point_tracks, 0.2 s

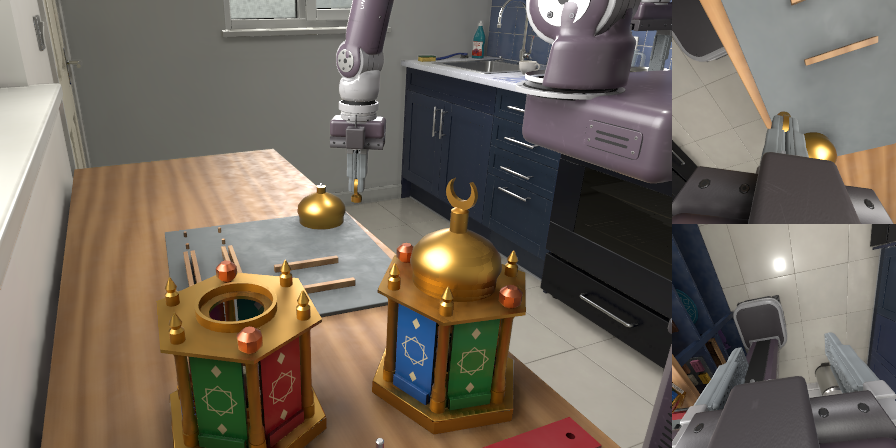R 602 -310 1085, 0 92 39, 93 -15 35, 94. L 39 -74 1010, -1 92 39, -99 -7 15, 5. Base. Camera 464, 0 -92 -39
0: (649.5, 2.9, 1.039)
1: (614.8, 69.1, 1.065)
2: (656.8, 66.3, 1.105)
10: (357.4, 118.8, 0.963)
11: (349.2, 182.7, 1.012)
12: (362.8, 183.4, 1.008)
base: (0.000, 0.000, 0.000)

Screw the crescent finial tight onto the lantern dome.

0: (649.4, 3.0, 1.039)
1: (614.7, 69.2, 1.066)
2: (656.7, 66.4, 1.105)
10: (343.7, 105.7, 1.002)
11: (337.7, 168.1, 1.049)
12: (348.2, 168.1, 1.049)
